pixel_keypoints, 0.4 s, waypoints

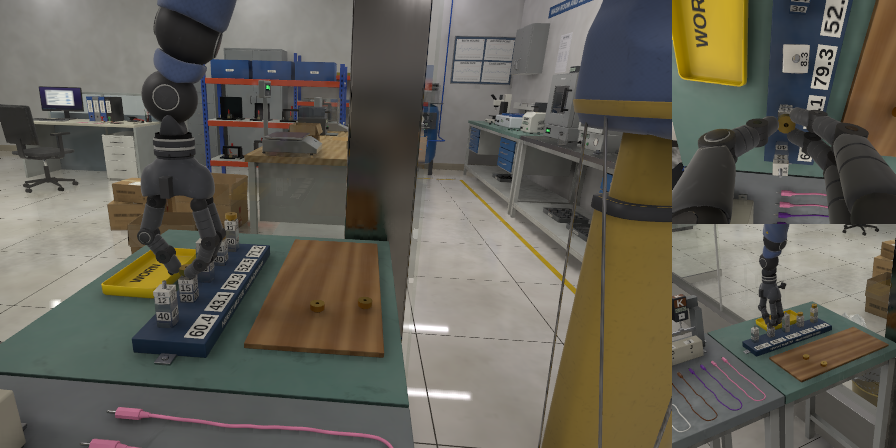R -252 64 688, -3 95 30, 100 4 -3, 12, tips 0 -18 176, 15 17 177, -15 15 178. Base. Camera 373, 3 -95 -31

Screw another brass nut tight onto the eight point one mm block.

R344450503347552514352558494t500512496i500490496m500491497 B500500500
